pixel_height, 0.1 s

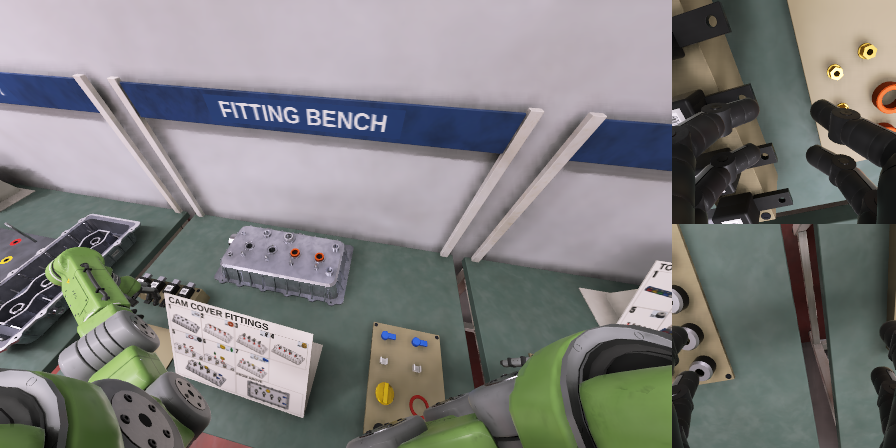R 485 645 69, 0 100 0, -93 0 36, 126, tips 18 -74 147, 18 74 147, -18 74 147, -18 -74 147. L -624 723 284, 0 100 1, -48 1 -88, 34, tips 19 25 146, 18 -25 147, -18 -25 147, -18 25 147. Base. Head -4 48. Camera 813, 0 75 67, 100 0 0

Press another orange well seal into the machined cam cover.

R541384168i500500500m500500500 L131322070499486501501t500500500i500501500m500500500r500500500 B500500500
